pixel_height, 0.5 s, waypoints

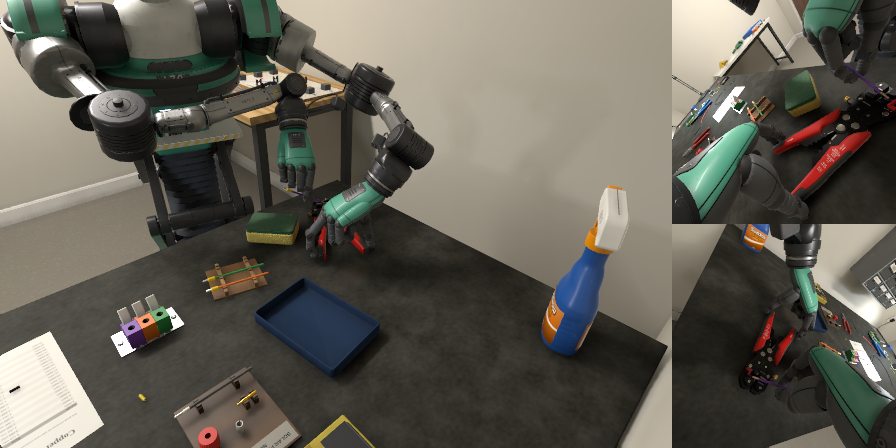R -67 414 762, -3 100 1, 20 2 -98, 0, tips 16 44 123, 16 59 125, 7 45 63, -10 43 56, -22 42 51. L 12 440 605, -2 100 -2, 98 2 22, 94, tips 15 8 124, 23 -102 125, 6 -101 125, -10 -40 66, -21 -39 59. Base. Camera 457, 0 54 84, 100 0 0

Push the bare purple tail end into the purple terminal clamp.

R294196038500500500501t500504498i501495499m500500500r500500500l501499501 L341245017500500500499t500500500i500500500m500500500l499500500 B500500500
